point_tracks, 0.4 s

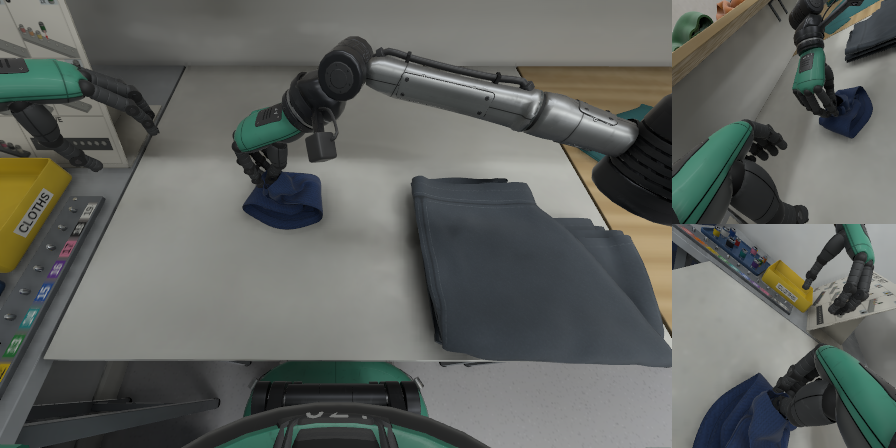R -118 -75 451, -14 50 86, -99 -12 -9, 0, tips 15 41 125, 21 53 126, 4 52 126, -13 47 122, -28 48 109. L -297 -111 373, 15 39 91, -75 64 -15, 72, tips 15 -3 124, 21 -90 125, 4 -90 125, -13 -91 122, -27 -89 109. Base. Head 0 48. Camera 1209, 0 -50 -86
0: (256.0, 117.8, 0.348)
1: (270.2, 178.5, 0.452)
2: (258.0, 176.9, 0.450)
3: (0.015, 0.041, 0.125)
4: (0.021, 0.053, 0.126)
5: (0.004, 0.052, 0.126)
6: (-0.013, 0.047, 0.122)
7: (-0.028, 0.048, 0.109)
10: (11.3, 61.2, 0.264)
11: (89.5, 163.0, 0.366)
12: (148.0, 122.8, 0.380)
13: (0.015, -0.003, 0.124)
14: (0.021, -0.090, 0.125)
15: (0.004, -0.090, 0.125)
16: (-0.013, -0.091, 0.122)
17: (-0.027, -0.089, 0.109)
base: (0.000, 0.000, 0.000)
head: (-0.001, 0.837)

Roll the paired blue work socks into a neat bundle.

0: (253.4, 123.9, 0.356)
1: (268.0, 182.3, 0.459)
2: (255.8, 180.6, 0.457)
3: (0.020, 0.080, 0.102)
4: (0.019, 0.029, 0.114)
5: (0.005, 0.041, 0.120)
10: (5.6, 61.1, 0.261)
11: (87.0, 163.7, 0.364)
12: (145.3, 121.3, 0.378)
14: (0.021, -0.091, 0.125)
15: (0.004, -0.091, 0.125)
16: (-0.013, -0.091, 0.121)
17: (-0.028, -0.093, 0.108)
head: (0.000, 0.838)
